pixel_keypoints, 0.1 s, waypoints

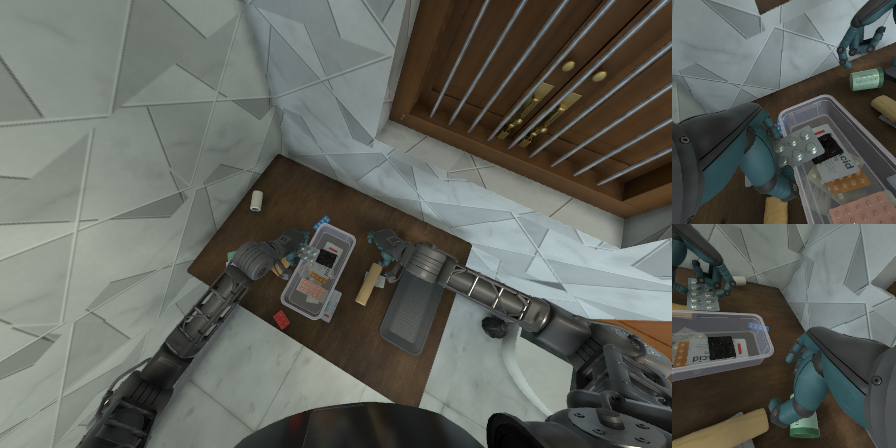R 129 90 738, -16 43 89, -38 -86 35, 41, tips 15 8 117, 15 85 118, 6 43 74, -10 40 66. L -112 93 753, 19 45 87, -38 85 -36, 29, tips 16 -17 107, 16 -78 108, 6 -43 68, -10 -41 60. Base. Head -6 69. Camera 1605, 0 -36 -93

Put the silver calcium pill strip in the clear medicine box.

R558518501550554499539526501t500499500i500500500m500500500r500500500 L459533484470560489474546482t500498499i500504500m500500501r500501501 E500500
